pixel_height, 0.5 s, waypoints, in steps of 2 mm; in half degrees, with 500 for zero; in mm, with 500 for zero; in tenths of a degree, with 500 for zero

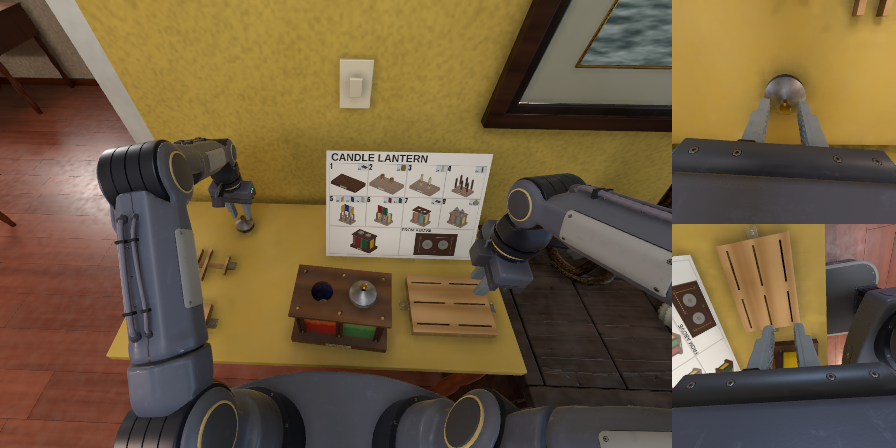R 272 499 258, 0 100 0, -12 0 -99, 22. L -283 663 567, 0 100 0, -99 0 12, 32. Base. Camera 1528, 0 78 62, 100 0 0

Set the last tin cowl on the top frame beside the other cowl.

R479281514 L241215427500500500468 B500500500
